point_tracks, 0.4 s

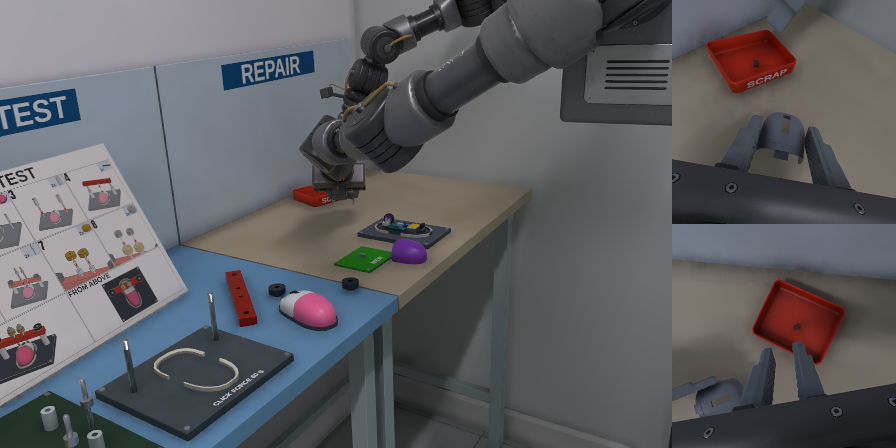R -2 -160 1545, -36 84 40, 24 -33 91, 20. L 16 -72 1448, 10 29 95, 100 -2 -10, 46. Base. Camera 474, -5 -94 -33
0: (352.8, 111.8, 1.497)
1: (332.2, 158.9, 1.526)
2: (336.3, 154.9, 1.563)
10: (337.2, 172.4, 1.333)
11: (356.8, 191.1, 1.445)
12: (327.7, 191.8, 1.451)
base: (0.000, 0.000, 0.000)

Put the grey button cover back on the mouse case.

0: (353.0, 111.9, 1.497)
1: (332.4, 159.0, 1.526)
2: (336.4, 155.0, 1.563)
10: (356.6, 165.0, 1.306)
11: (363.7, 184.3, 1.424)
12: (338.2, 186.4, 1.418)
